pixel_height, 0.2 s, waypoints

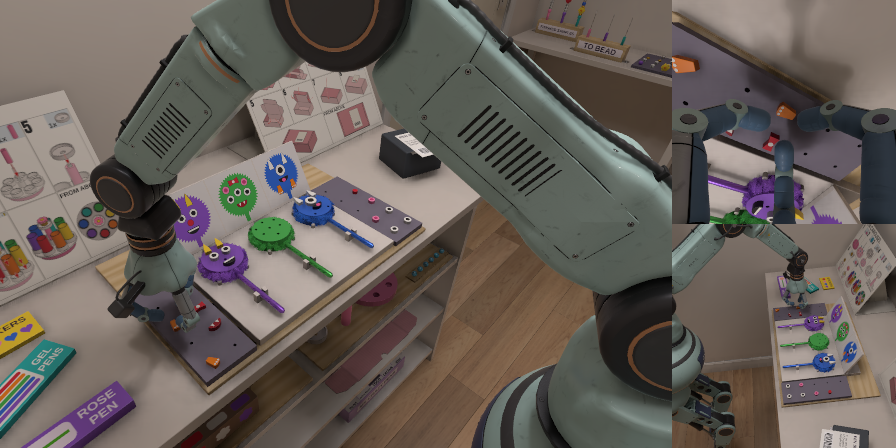R -226 559 464, 1 100 0, -72 1 69, 27, tips 0 -21 133, 18 11 133, -19 11 133. Base. Camera 606, 3 62 78, 100 -4 0

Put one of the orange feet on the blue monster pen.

R175320037499499500501t500500500i500500500m500500500 B500500500
